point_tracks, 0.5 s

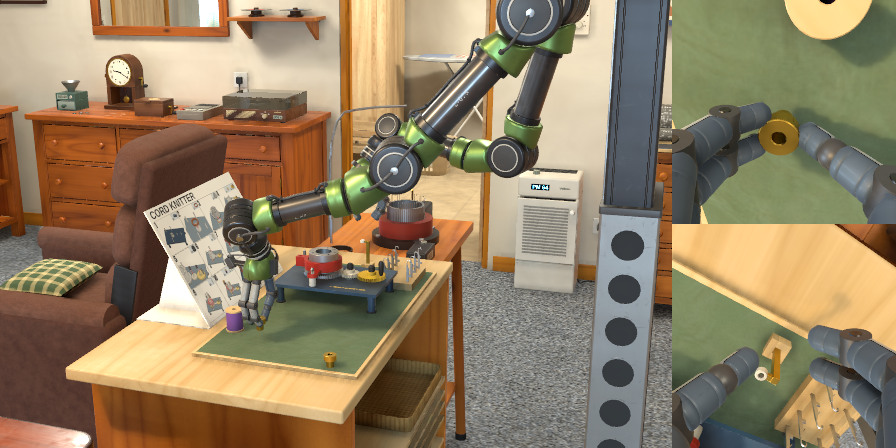R 83 -26 2428, 2 96 28, 97 -9 25, 31, tips 0 -25 145, 12 24 146, -12 24 146. L -165 201 1963, -2 98 22, 50 -18 85, 17, tips 0 16 145, 12 -17 146, -12 -18 147. Base. Camera 795, -1 -96 -28
0: (365.5, 169.6, 2.394)
1: (356.7, 214.1, 2.421)
2: (375.0, 212.5, 2.434)
3: (0.000, -0.025, 0.145)
4: (0.012, 0.024, 0.146)
5: (-0.012, 0.024, 0.146)
10: (259.3, 262.2, 1.937)
11: (263.9, 313.4, 1.979)
12: (254.3, 317.9, 1.948)
13: (0.000, 0.016, 0.145)
14: (0.012, -0.017, 0.146)
15: (-0.012, -0.018, 0.147)
base: (0.000, 0.000, 0.000)

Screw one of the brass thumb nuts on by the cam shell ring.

0: (365.7, 169.5, 2.394)
1: (356.8, 214.0, 2.421)
2: (375.2, 212.4, 2.434)
10: (278.4, 213.6, 1.986)
11: (280.7, 265.3, 2.021)
12: (274.0, 267.1, 2.005)
13: (0.000, 0.005, 0.140)
14: (0.012, -0.008, 0.143)
15: (-0.012, -0.008, 0.143)
